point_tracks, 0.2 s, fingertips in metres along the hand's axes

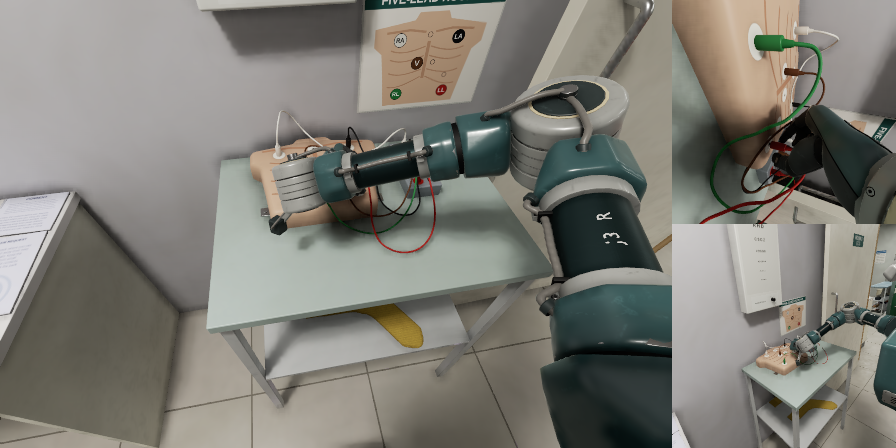R 43 -84 658, 73 19 66, -36 -71 60, 9, tips 15 30 124, 15 63 125, 7 44 74, -9 40 66, -22 39 59. Base. Head -10 50. Camera 526, 0 -64 -77
0: (310.9, 164.8, 0.578)
1: (358.2, 187.0, 0.649)
2: (352.7, 178.3, 0.666)
3 thumb: (0.015, 0.030, 0.124)
4 index: (0.015, 0.063, 0.125)
5 middle: (0.007, 0.044, 0.074)
6 ring: (-0.009, 0.040, 0.066)
7 little: (-0.022, 0.039, 0.059)
base: (0.000, 0.000, 0.000)
head: (-0.173, 0.872)

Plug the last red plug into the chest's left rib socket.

0: (310.5, 164.6, 0.578)
1: (357.7, 186.5, 0.650)
2: (352.7, 178.4, 0.666)
3 thumb: (0.015, 0.033, 0.124)
4 index: (0.015, 0.061, 0.125)
5 middle: (0.006, 0.044, 0.075)
6 ring: (-0.010, 0.040, 0.065)
7 little: (-0.021, 0.039, 0.059)
base: (0.000, 0.000, -0.001)
